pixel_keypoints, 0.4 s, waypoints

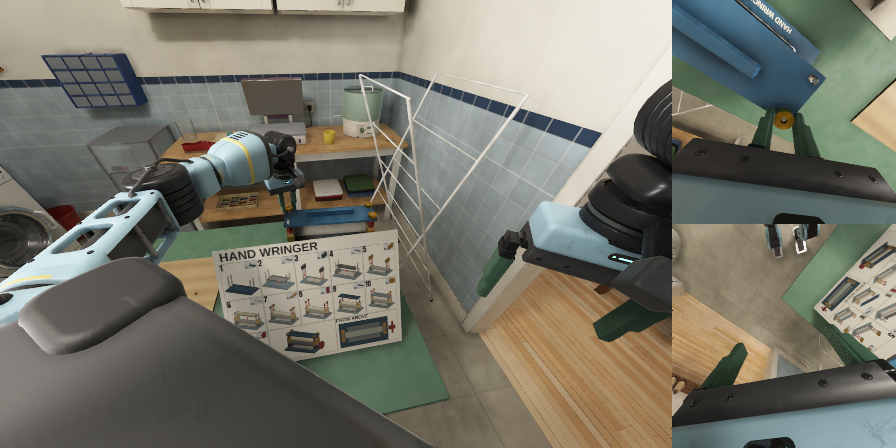R 246 97 268, 0 77 64, -89 -29 35, 110. L -159 -56 750, -1 77 64, -88 30 -38, 25. Base. Head 27 40. Camera 1439, 0 -77 -64

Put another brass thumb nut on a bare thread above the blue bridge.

R785507504 L447424503444472517461474487 B500500500
